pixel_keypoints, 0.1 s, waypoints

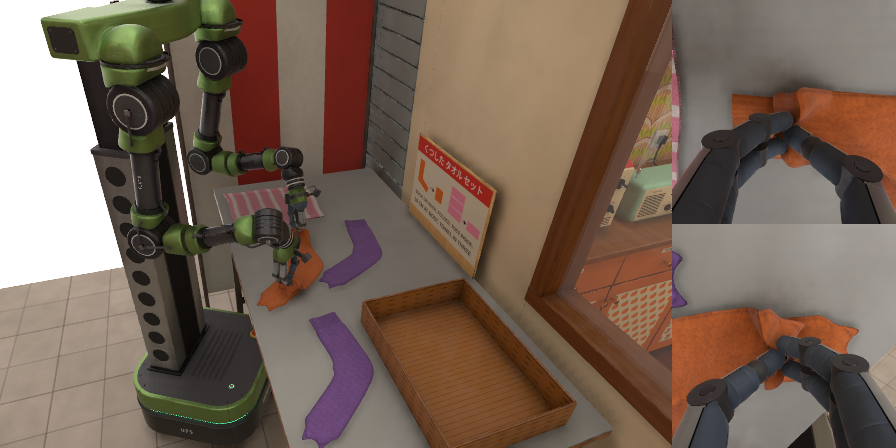R -141 160 1335, -3 84 55, -51 46 -73, 0, tips 0 -8 145, 12 2 146, -12 4 147. L -130 10 1565, -3 83 55, 44 51 -74, 0, tips 0 8 145, 12 -2 146, -12 -3 146. Base. Camera 1713, 4 -83 -55

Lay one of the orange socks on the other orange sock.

R442545514445591514441597514t500529482i500480488m500477487 L454470514455517513453511513t500473484i500521488m500521488 B500500500
